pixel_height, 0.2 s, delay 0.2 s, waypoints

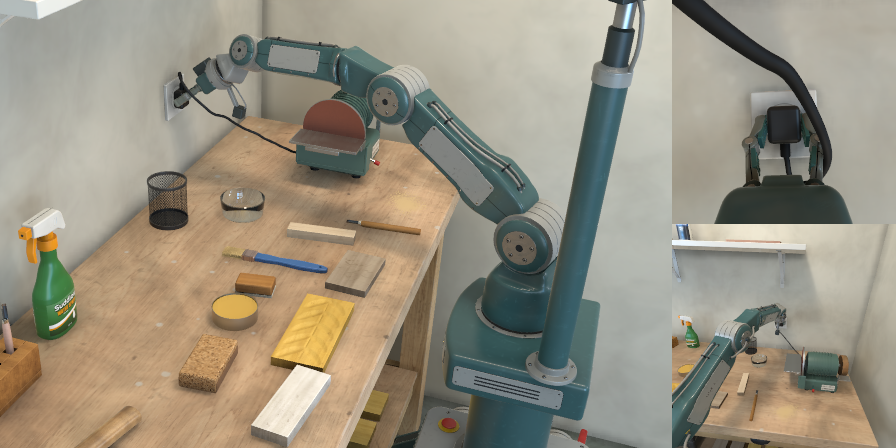R -299 726 1843, -75 62 23, -29 0 -96, 35. Base. Camera 926, 2 49 87, 100 -5 0

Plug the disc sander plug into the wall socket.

R183097201500500501491 B499500500
